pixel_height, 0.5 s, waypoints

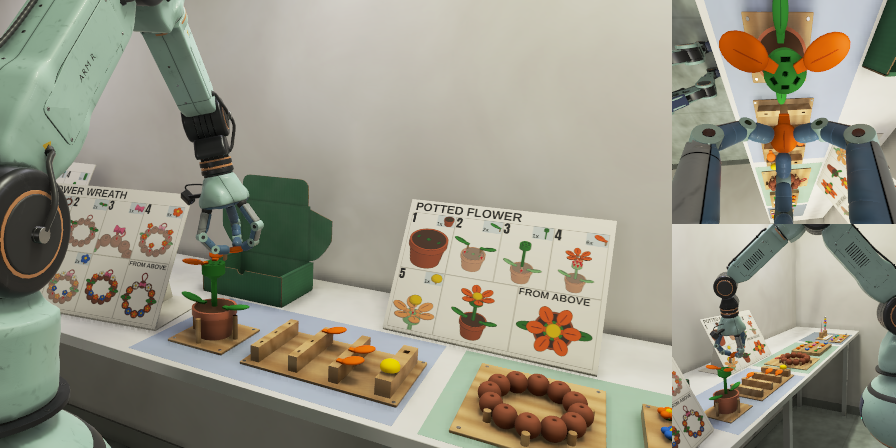R -182 272 994, 22 97 -2, 82 -17 55, 27, tips 0 -21 132, 18 10 133, -21 12 133. Base. Camera 457, 1 21 98, 100 -3 0

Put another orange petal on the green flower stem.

R229249184491501495485t500503498i492497495m508498496 B500500500
